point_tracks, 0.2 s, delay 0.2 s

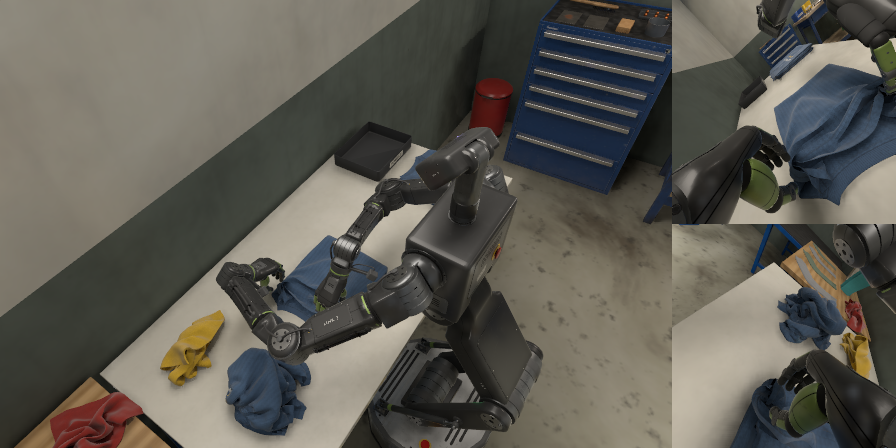R 2 264 1419, 12 60 79, -61 67 -42, 31, tips 15 24 124, 21 70 125, 4 70 125, -12 71 122, -28 73 109. L -198 193 1502, 15 58 80, -58 71 -40, 30, tips 15 -25 124, 21 -69 126, 4 -69 125, -12 -70 122, -28 -72 109. Base. Camera 1294, -6 -68 -73
0: (330.8, 289.9, 1.324)
1: (340.9, 302.7, 1.430)
2: (330.7, 315.1, 1.408)
3: (0.015, 0.024, 0.124)
4: (0.021, 0.070, 0.125)
5: (0.004, 0.070, 0.125)
6: (-0.012, 0.071, 0.122)
7: (-0.028, 0.073, 0.109)
10: (264.2, 263.6, 1.405)
11: (269.3, 288.1, 1.492)
12: (279.0, 276.6, 1.512)
13: (0.015, -0.025, 0.124)
14: (0.021, -0.069, 0.126)
15: (0.004, -0.069, 0.125)
16: (-0.012, -0.070, 0.122)
17: (-0.028, -0.072, 0.109)
base: (0.000, 0.000, 0.000)

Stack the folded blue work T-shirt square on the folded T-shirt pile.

0: (336.0, 276.5, 1.318)
1: (344.3, 292.7, 1.421)
2: (332.9, 305.4, 1.394)
3: (0.015, 0.022, 0.124)
4: (0.021, 0.072, 0.125)
5: (0.004, 0.072, 0.125)
6: (-0.012, 0.073, 0.122)
7: (-0.028, 0.075, 0.109)
10: (265.1, 254.6, 1.388)
11: (268.4, 281.9, 1.470)
12: (279.7, 269.2, 1.494)
13: (0.015, -0.021, 0.124)
14: (0.021, -0.072, 0.126)
15: (0.004, -0.072, 0.125)
16: (-0.012, -0.073, 0.122)
17: (-0.028, -0.074, 0.109)
